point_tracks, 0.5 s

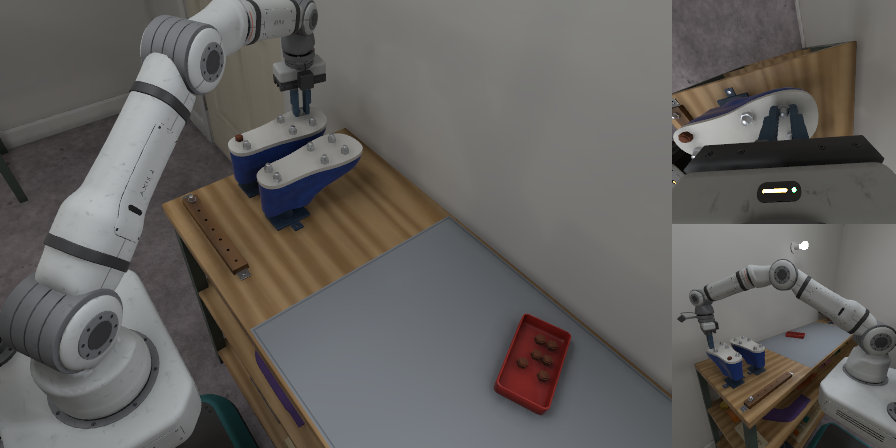R -84 -274 1157, -2 69 72, 90 -30 31, 16. Base. Camera 810, 2 -69 -73
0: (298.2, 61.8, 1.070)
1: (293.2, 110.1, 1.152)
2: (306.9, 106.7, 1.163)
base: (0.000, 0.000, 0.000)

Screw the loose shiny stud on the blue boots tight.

0: (297.9, 61.7, 1.071)
1: (288.9, 108.2, 1.158)
2: (310.9, 107.9, 1.160)
